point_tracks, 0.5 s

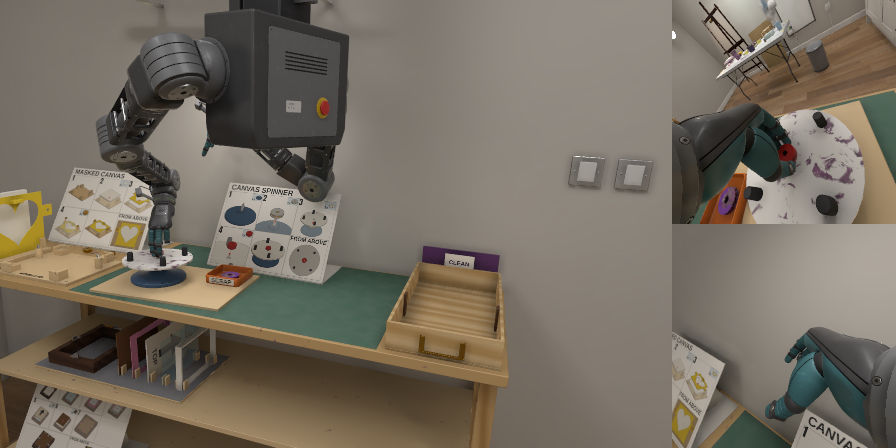R -433 -259 1631, -49 75 43, 7 -46 88, 49, tips 15 3 125, 14 90 125, 6 44 74, -10 40 66. L -534 79 1439, -4 97 23, -20 -23 95, 23, tips 15 -29 124, 24 -67 125, 5 -66 125, -10 -43 56. Base. Camera 533, 5 -97 -23
0: (221.5, 117.1, 1.579)
1: (204.5, 150.3, 1.600)
2: (210.8, 143.8, 1.661)
3: (0.015, 0.003, 0.125)
4: (0.014, 0.090, 0.125)
5: (0.006, 0.044, 0.074)
6: (-0.010, 0.040, 0.066)
10: (155.4, 210.4, 1.411)
11: (158.3, 247.5, 1.459)
12: (156.1, 251.5, 1.419)
13: (0.015, -0.029, 0.124)
14: (0.024, -0.067, 0.125)
15: (0.005, -0.066, 0.125)
16: (-0.010, -0.043, 0.056)
base: (0.000, 0.000, 0.000)

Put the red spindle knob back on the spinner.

0: (221.4, 116.9, 1.579)
1: (204.4, 150.1, 1.600)
2: (210.6, 143.6, 1.661)
4: (0.015, 0.091, 0.125)
10: (155.2, 210.1, 1.409)
11: (158.0, 247.0, 1.459)
12: (155.9, 251.5, 1.415)
13: (0.015, -0.026, 0.124)
14: (0.024, -0.070, 0.125)
15: (0.006, -0.069, 0.125)
